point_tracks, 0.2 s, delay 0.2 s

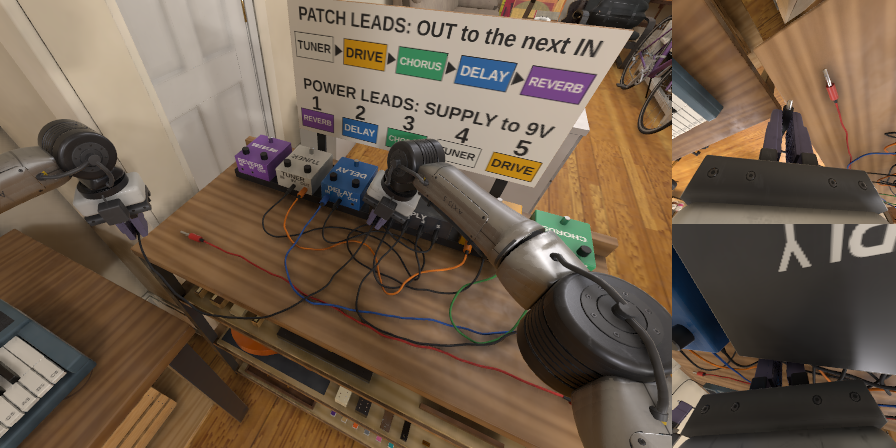R 90 -13 645, -27 55 79, 86 51 -6, 9. L -382 7 566, 0 68 73, 90 -31 29, 9. Base. Camera 515, 0 -68 -73
0: (400.7, 180.6, 0.550)
1: (370.3, 213.6, 0.646)
2: (382.0, 220.4, 0.644)
10: (98.8, 176.8, 0.478)
11: (143.9, 224.2, 0.571)
12: (127.1, 229.1, 0.562)
base: (0.000, 0.000, 0.000)

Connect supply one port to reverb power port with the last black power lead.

0: (406.2, 171.3, 0.521)
1: (370.4, 205.3, 0.618)
2: (388.9, 216.0, 0.615)
10: (98.8, 176.5, 0.478)
11: (141.3, 224.7, 0.569)
12: (129.6, 228.1, 0.563)
